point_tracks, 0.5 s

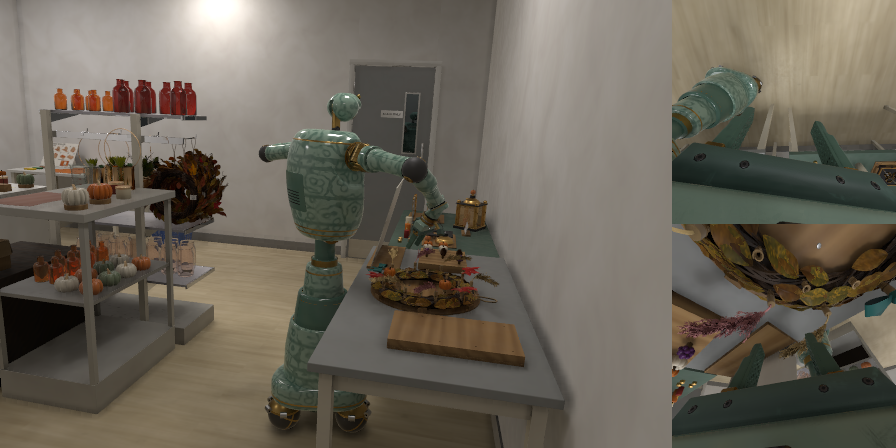R 331 86 2096, -40 79 47, -65 12 -75, 58. L -117 -253 2767, -4 98 22, 45 -17 87, 80. Base. Camera 683, 4 -98 -22
0: (426.0, 221.0, 2.039)
1: (417.1, 241.7, 2.126)
2: (407.4, 244.5, 2.067)
10: (315.0, 156.9, 2.741)
11: (318.5, 177.4, 2.811)
12: (309.9, 179.1, 2.724)
base: (0.000, 0.000, 0.000)

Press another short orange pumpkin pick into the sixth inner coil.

0: (431.7, 215.8, 2.156)
1: (433.3, 236.0, 2.240)
2: (417.0, 235.9, 2.227)
